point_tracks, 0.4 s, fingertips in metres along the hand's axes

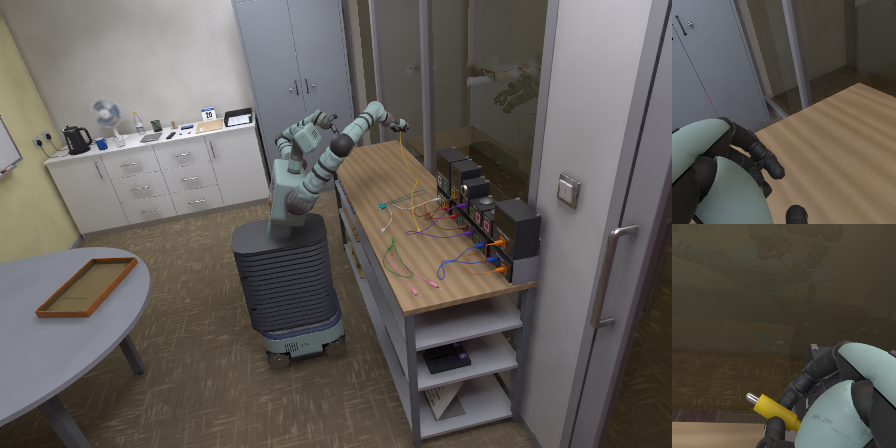R 309 -433 2002, 26 40 88, 96 1 -29, 2, tips 16 28 90, 16 47 91, 5 38 52. L 20 -517 2473, 63 66 41, 6 48 -87, 15, tips 14 -20 91, 14 -59 92, 6 -36 62. Base. Camera 1013, -13 -86 -49
0: (397.2, 115.2, 1.896)
1: (398.2, 131.3, 2.005)
2: (402.8, 131.1, 1.999)
3 thumb: (0.016, 0.028, 0.090)
4 index: (0.016, 0.047, 0.091)
5 middle: (0.005, 0.038, 0.052)
10: (325.2, 118.5, 2.424)
11: (338.6, 135.1, 2.458)
12: (338.1, 133.3, 2.489)
13 thumb: (0.014, -0.020, 0.091)
14 index: (0.014, -0.059, 0.092)
15 middle: (0.006, -0.036, 0.062)
base: (0.000, 0.000, 0.000)

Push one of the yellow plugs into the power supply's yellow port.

0: (397.2, 115.2, 1.896)
1: (398.3, 131.3, 2.004)
2: (402.6, 131.0, 1.998)
3 thumb: (0.017, 0.037, 0.086)
4 index: (0.018, 0.037, 0.085)
10: (325.2, 118.5, 2.423)
11: (338.5, 135.1, 2.458)
12: (338.1, 133.3, 2.488)
